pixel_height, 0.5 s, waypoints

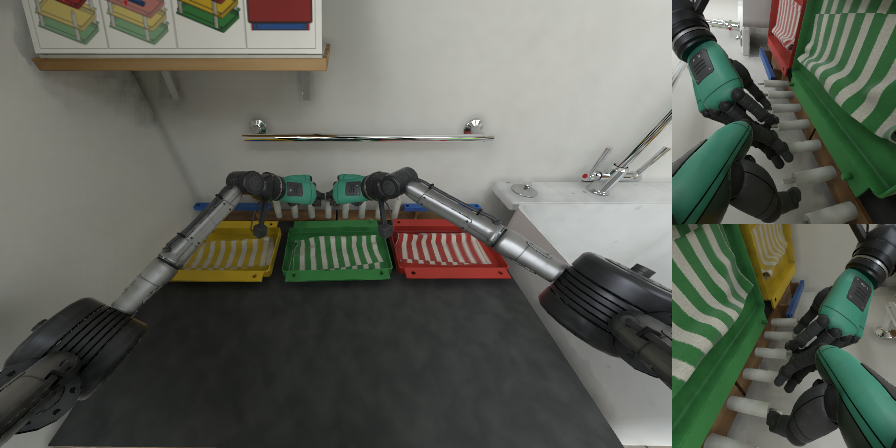R 28 406 528, 1 72 69, -100 -3 5, 30, tips 15 25 124, 24 69 126, 6 69 125, -10 40 66, -21 39 60. L -87 409 531, -2 72 69, -100 2 -5, 30, tips 15 -24 124, 23 -69 126, 7 -69 126, -10 -40 66, -22 -39 60. Base. Head 0 33. Camera 511, 0 69 73, 100 0 0

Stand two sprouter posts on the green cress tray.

R344200105503494497500t500500500i500500500m500500500r500500500l501500499 L307200102502505501501t500500500m500500500r500501499l500499499 B500500500
